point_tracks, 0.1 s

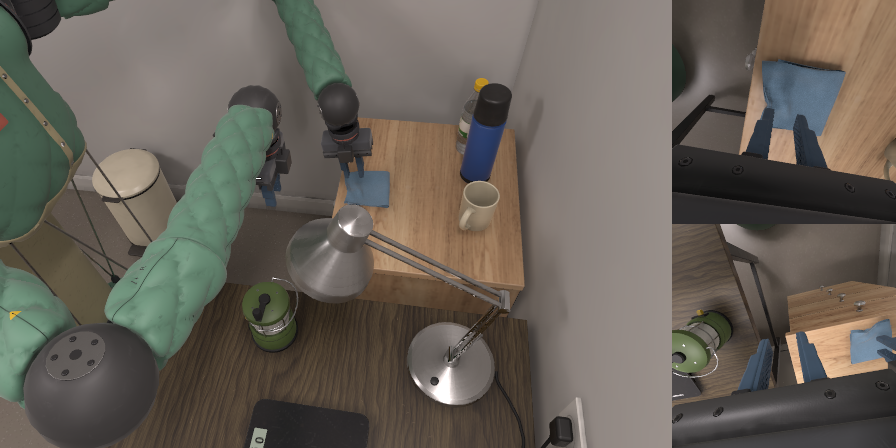R -126 -62 1005, 5 60 80, 16 -79 59, 30. L 44 -126 1221, 19 60 78, 98 -2 -22, 24. Camera 1736, -5 -60 -80
0: (262.5, 149.2, 0.909)
1: (269.2, 201.8, 0.991)
2: (275.0, 183.0, 1.020)
10: (344.5, 134.4, 1.128)
11: (362.0, 170.6, 1.216)
12: (344.0, 171.3, 1.226)

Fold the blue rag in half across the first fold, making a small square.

0: (262.6, 149.1, 0.910)
1: (269.3, 201.7, 0.991)
2: (275.2, 182.9, 1.020)
10: (347.5, 133.8, 1.125)
11: (363.1, 170.3, 1.215)
12: (345.0, 170.6, 1.224)
